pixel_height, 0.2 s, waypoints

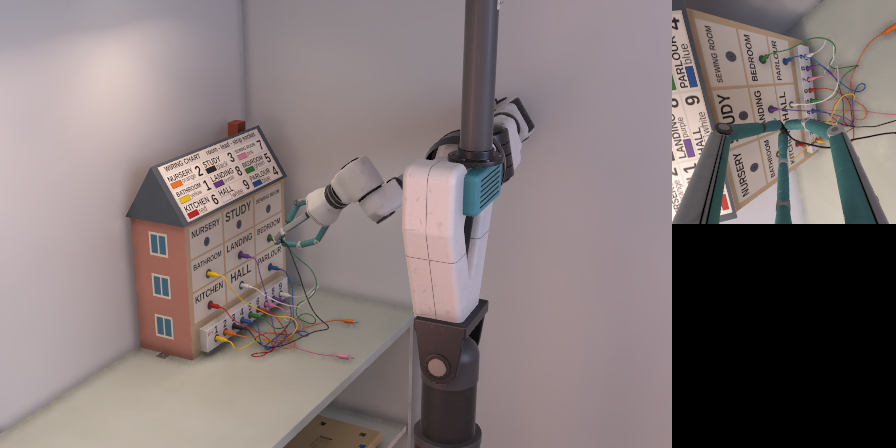R -128 759 2070, -60 65 47, 10 64 -76, 8, tips 0 -11 198, 8 3 199, -10 4 199. Base. Camera 1011, 0 33 94, 100 1 0

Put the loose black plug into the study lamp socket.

R276233260524463493492t500505499i488494495m510496496 B500500500
